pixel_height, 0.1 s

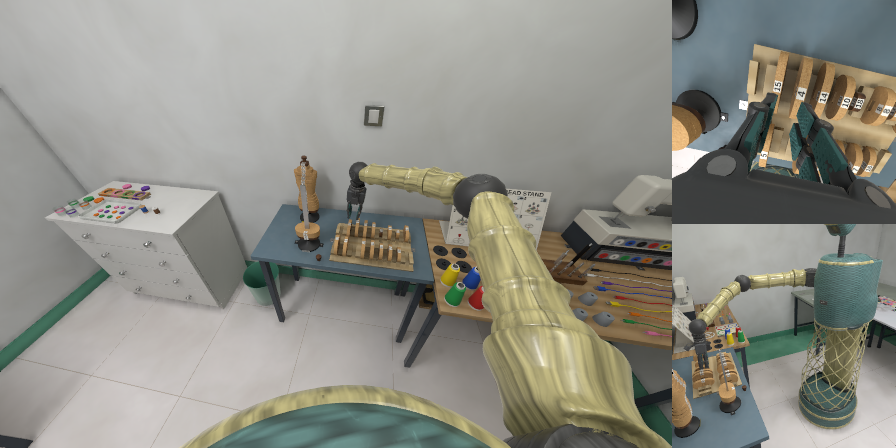R 88 669 874, -4 100 7, 97 6 -25, 29. Base. Head -10 40. Camera 817, 0 64 77, 100 0 0

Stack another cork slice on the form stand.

R357213128493491495500 B500500500
